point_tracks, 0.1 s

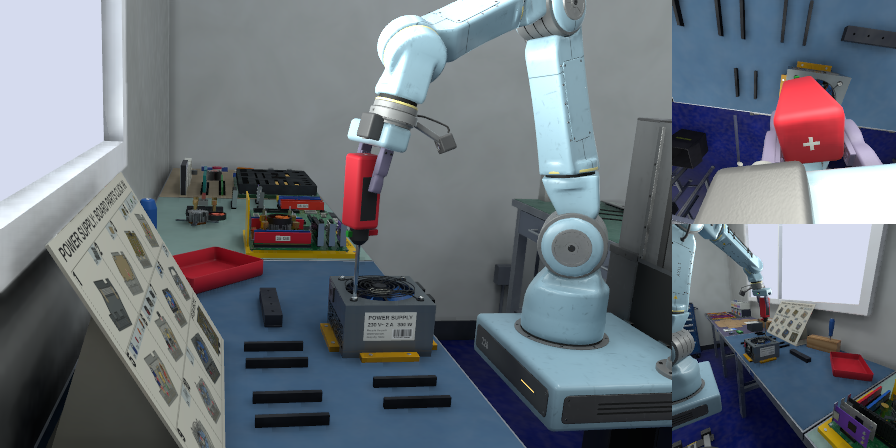R 55 -58 954, -27 96 9, -49 -22 85, 41. Base. Camera 411, 6 -98 -21
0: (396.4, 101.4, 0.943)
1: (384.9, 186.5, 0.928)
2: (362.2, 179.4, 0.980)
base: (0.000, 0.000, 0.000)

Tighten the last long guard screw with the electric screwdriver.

0: (395.2, 106.0, 0.945)
1: (381.5, 190.2, 0.934)
2: (363.0, 184.2, 0.979)
